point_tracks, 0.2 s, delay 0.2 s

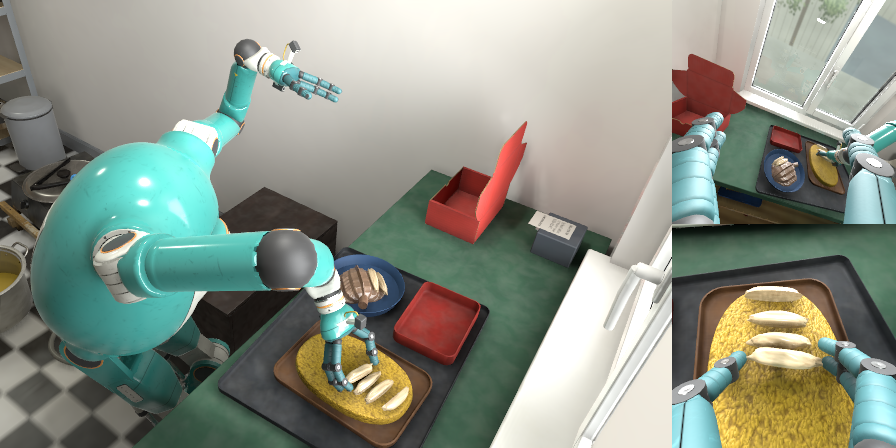R 47 306 1132, 36 92 14, -67 36 -65, 81, tips 0 -50 146, 12 45 147, -12 50 147. L -36 -317 1335, 81 51 -29, -44 22 -87, 126, tips 0 75 145, 12 -74 147, -12 -74 147. Base. Camera 986, 6 -79 -62
0: (336.4, 318.5, 1.115)
1: (372.5, 357.5, 1.165)
2: (341.4, 383.8, 1.100)
3: (0.000, -0.050, 0.146)
4: (0.012, 0.045, 0.147)
5: (-0.012, 0.050, 0.147)
10: (281.7, 72.0, 1.369)
11: (305.4, 93.5, 1.271)
12: (333.4, 93.0, 1.398)
13: (0.000, 0.075, 0.145)
14: (0.012, -0.074, 0.147)
15: (-0.012, -0.074, 0.147)
base: (0.000, 0.000, 0.000)

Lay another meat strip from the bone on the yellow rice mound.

0: (336.2, 319.6, 1.118)
1: (373.3, 357.5, 1.170)
2: (340.2, 385.7, 1.100)
3: (0.000, -0.054, 0.145)
4: (0.012, 0.050, 0.147)
5: (-0.012, 0.054, 0.147)
10: (281.7, 71.9, 1.369)
11: (305.3, 93.5, 1.271)
12: (333.4, 93.0, 1.398)
